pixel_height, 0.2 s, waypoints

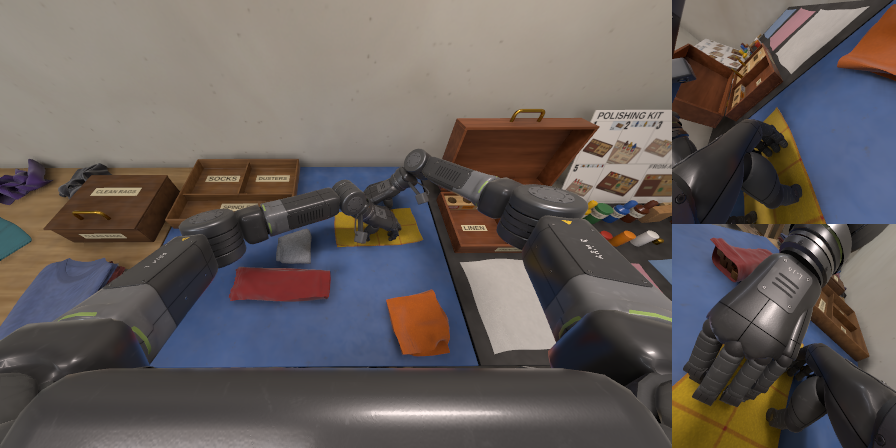R 129 607 467, -2 100 -1, -100 -2 -8, 58, tips 15 10 124, 21 83 126, 4 83 125, -13 83 122, -28 86 109. L 138 607 375, 2 100 5, -100 2 -9, 58, tips 15 -10 124, 21 -83 125, 4 -83 125, -13 -83 121, -28 -85 109. Base. Head 0 54. Camera 624, 0 82 58, 100 0 0

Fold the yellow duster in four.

R373214013500500500499t500500500i500500500m500500500r500500500l500500500 L378237014500500500499t500500500i500499500m500500500r500499500 B500500500
